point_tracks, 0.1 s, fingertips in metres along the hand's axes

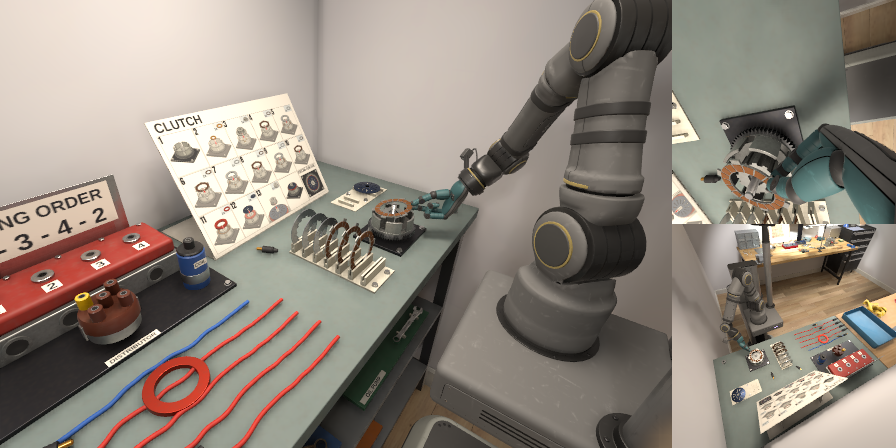R 186 -41 806, -99 6 14, 11 91 41, 0, tips 13 33 105, 14 43 105, 5 38 54. Base. Camera 452, 3 -86 -51
0: (468.8, 201.8, 0.790)
1: (414.9, 201.2, 0.802)
2: (415.1, 209.2, 0.810)
3 thumb: (0.013, 0.033, 0.105)
4 index: (0.014, 0.043, 0.105)
5 middle: (0.005, 0.038, 0.054)
base: (0.000, 0.000, 0.000)

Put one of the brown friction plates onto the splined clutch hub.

0: (468.8, 201.5, 0.790)
1: (414.9, 201.6, 0.803)
2: (415.2, 209.6, 0.811)
3 thumb: (0.014, 0.041, 0.102)
4 index: (0.014, 0.039, 0.104)
5 middle: (0.005, 0.037, 0.054)
